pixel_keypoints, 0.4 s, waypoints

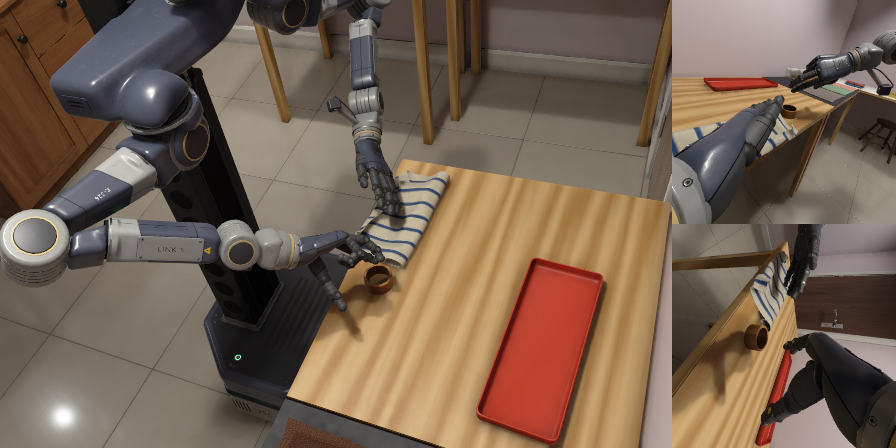R 41 101 1176, 72 68 15, 54 -68 50, 96, tips 15 -12 123, 23 105 125, 6 106 126, -10 40 66, -21 39 60. L 35 -47 1385, -41 91 9, -56 -33 76, 29, tips 55 -104 74, 27 -144 97, 5 -153 102, -18 -145 97, -40 -121 88. Base. Camera 1027, -16 -66 -73

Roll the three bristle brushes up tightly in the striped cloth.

R474515500t500500501i500501500m500500500r500500500l500500500 L539394514508463515520475515t500500500i500500500m500500501r500501500l499498497 B500500500
